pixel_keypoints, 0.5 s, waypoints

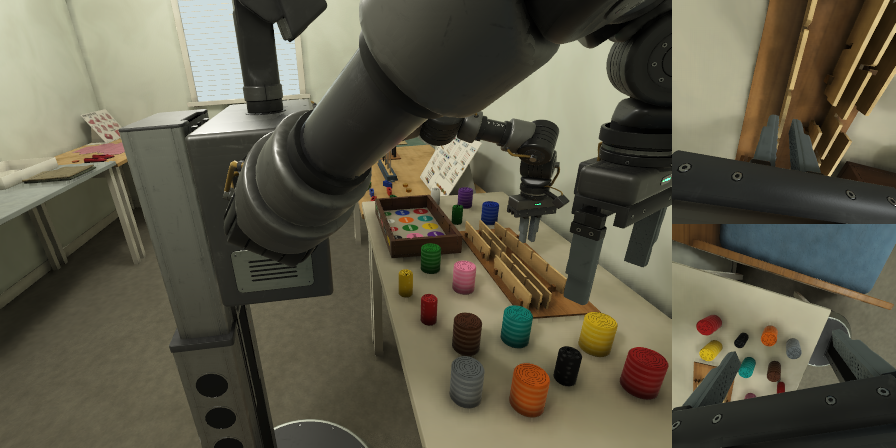R 291 50 403, 7 91 40, -85 26 -45, 110. L 527 36 1044, 7 91 40, -99 11 -7, 14. Base. Camera 571, -7 -91 -41

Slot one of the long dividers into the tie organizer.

R799404501 L693480518 B500500500
